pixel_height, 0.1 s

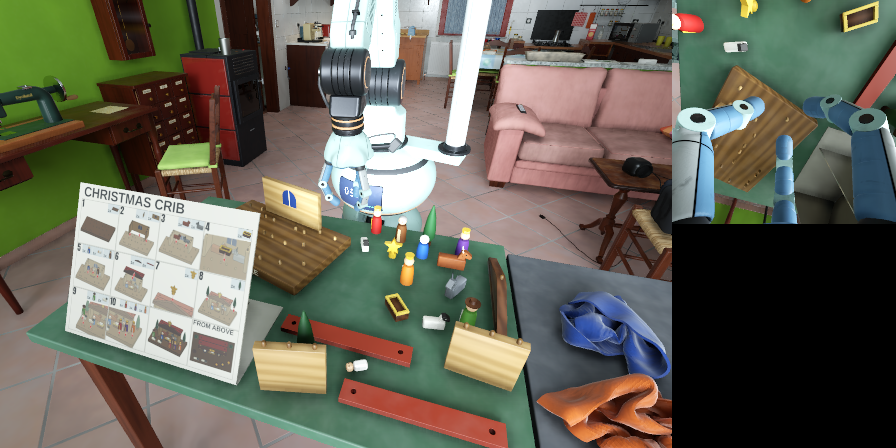R 31 346 644, 5 100 7, -48 9 -87, 42, tips 0 -29 147, 25 14 146, -25 15 147. Base. Camera 559, 0 54 84, 100 0 0

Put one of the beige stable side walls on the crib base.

R371211211498497498500t500500500i500500500m500500500 B500500500
